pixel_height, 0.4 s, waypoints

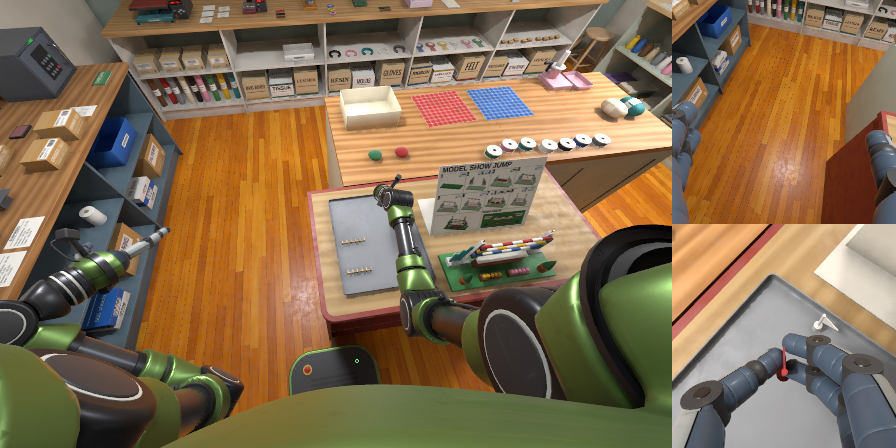R 225 823 611, 39 80 45, 78 -3 -62, 0, tips 0 -7 145, 12 7 146, -12 6 146. L -455 495 251, -27 58 77, 95 0 33, 126, tips 0 75 145, 12 -74 147, -12 -74 147. Base. Camera 954, 0 86 51, 100 0 0

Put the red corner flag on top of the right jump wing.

R434205170503489496500t500508496i500492496m500491496 L126241458500500500500 B500500500
